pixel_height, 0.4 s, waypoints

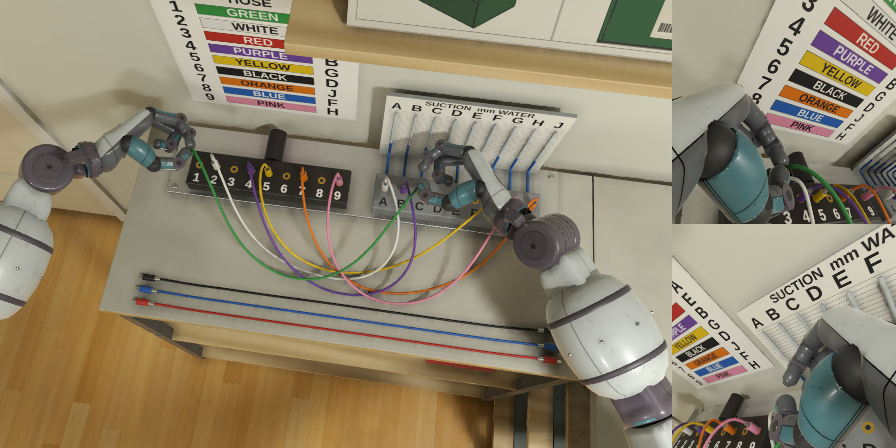R 143 951 443, -91 39 14, 15 0 99, 3, tips 24 42 133, 27 76 135, 9 54 93. L -276 963 504, 87 47 -13, -15 -1 -99, 0, tips 23 -49 134, 27 -67 136, 9 -55 84. Base. Camera 1094, -1 94 35, 100 1 0

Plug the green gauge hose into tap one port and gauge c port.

R417175144t500499499i500501500m500500500 L194158092503500518500t502494497i501506497m500500500
